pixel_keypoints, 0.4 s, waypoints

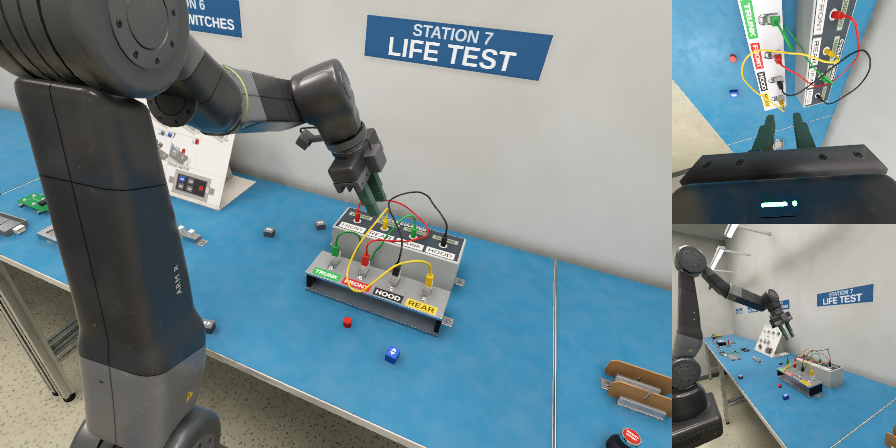R 72 -39 727, 40 70 60, 38 -72 58, 26. Base. Camera 1498, 4 -82 -57

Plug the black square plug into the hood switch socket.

R508363425526460450536432447 B500500500
